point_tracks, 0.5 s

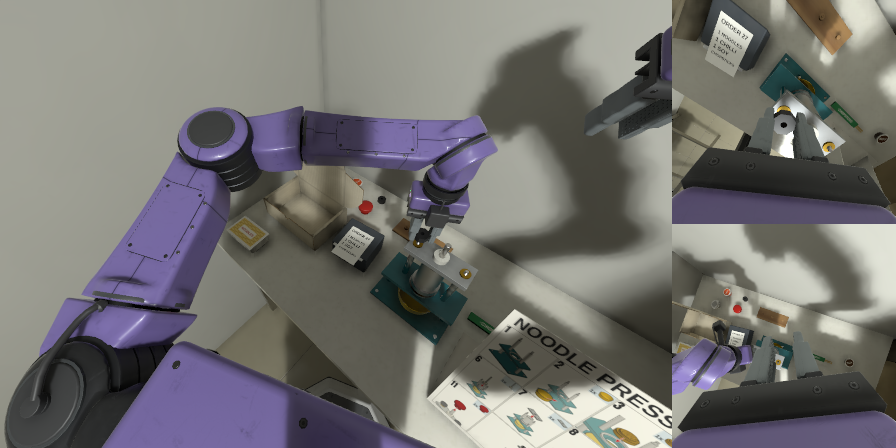R 336 -123 303, 11 15 98, 98 17 -14, 28. L 181 20 528, 1 62 79, 98 16 -13, 29. Base. Camera 693, 0 -62 -79
0: (773.0, 32.2, 0.185)
1: (591.6, 118.7, 0.306)
2: (636.1, 123.3, 0.300)
10: (439.5, 191.7, 0.434)
11: (433.1, 234.4, 0.525)
12: (409.4, 230.6, 0.532)
base: (0.000, 0.000, 0.000)

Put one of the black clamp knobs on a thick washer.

0: (773.8, 32.4, 0.185)
1: (592.0, 118.9, 0.306)
2: (636.5, 123.5, 0.300)
10: (438.6, 193.8, 0.438)
11: (430.0, 235.4, 0.530)
12: (411.3, 232.4, 0.535)
